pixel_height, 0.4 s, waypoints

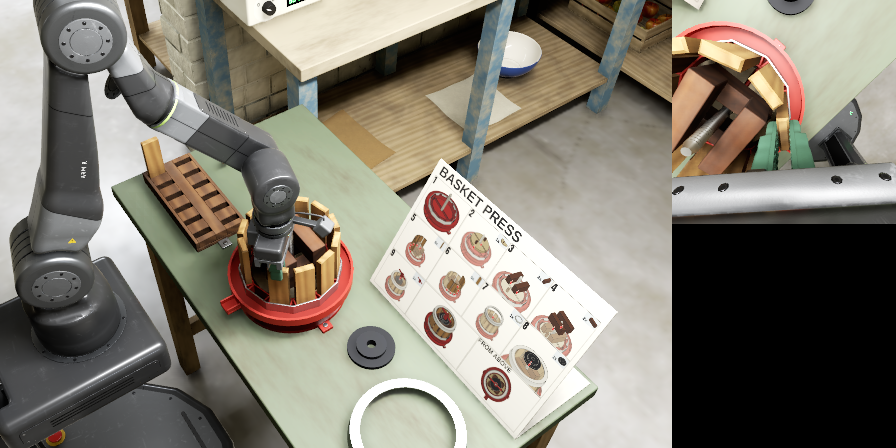R -92 1041 813, 0 100 1, -17 1 -99, 11. Base. Camera 1210, 1 75 66, 100 -1 0

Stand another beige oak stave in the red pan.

R277270165500500500511 B500500500
